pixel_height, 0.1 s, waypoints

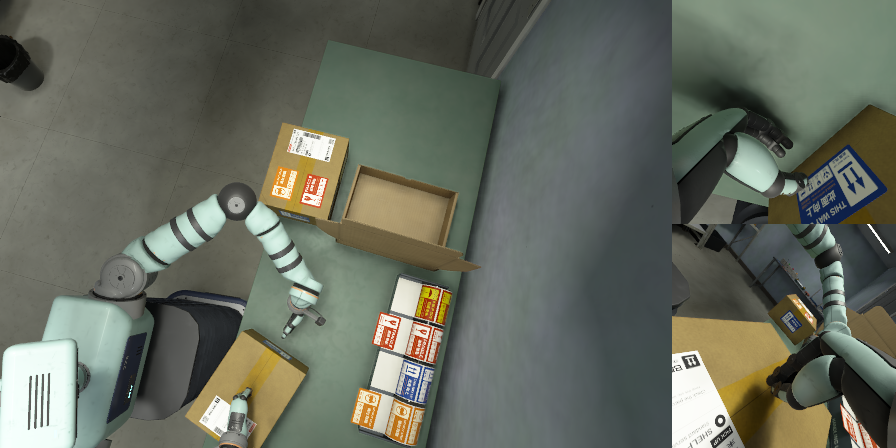R -241 1116 -222, 5 97 26, 15 -26 95, 0, tips 11 37 102, 19 40 105, 3 42 105. L -149 1216 -69, -52 34 -79, -14 -94 -31, 30, tips 12 -18 105, 18 -61 105, 3 -60 105. Base. Camera 1270, -1 98 20, 100 1 0

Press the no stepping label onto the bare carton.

R244395154501500500500t501499500i500500500m500499499 L286331053500500500499t501500500i500500500m500500500 B500499500
